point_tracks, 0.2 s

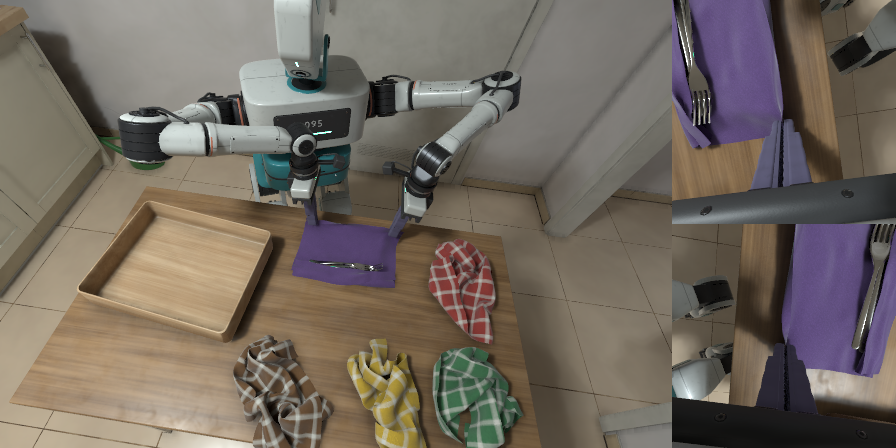R -65 -13 950, 6 68 73, -15 73 -66, 2. L 160 20 941, -21 63 75, 15 -74 66, 2. Base. Camera 800, 6 -59 -80
0: (306.7, 185.8, 0.862)
1: (312.6, 215.5, 0.957)
2: (311.0, 221.3, 0.943)
10: (409.2, 200.9, 0.851)
11: (393.0, 227.3, 0.948)
12: (392.7, 233.2, 0.934)
base: (0.000, 0.000, 0.000)

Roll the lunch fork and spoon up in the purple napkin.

0: (307.9, 182.5, 0.872)
1: (313.6, 212.1, 0.967)
2: (312.1, 218.0, 0.952)
10: (409.3, 197.4, 0.861)
11: (393.3, 223.6, 0.958)
12: (393.0, 229.8, 0.943)
